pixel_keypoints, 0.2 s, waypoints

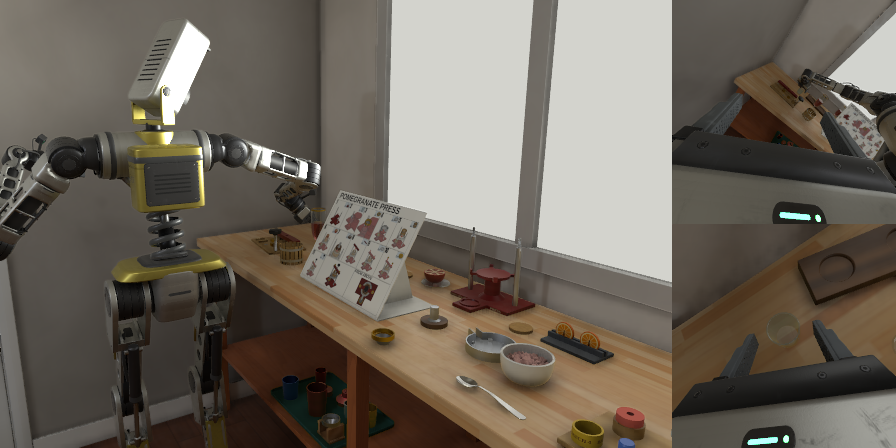R -57 18 2124, 70 67 27, 16 22 -96, 77. L -793 -178 1716, 69 6 72, 71 -23 -66, 110. Base. Camera 551, 0 -98 -22

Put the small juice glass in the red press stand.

R465479502 B500500500
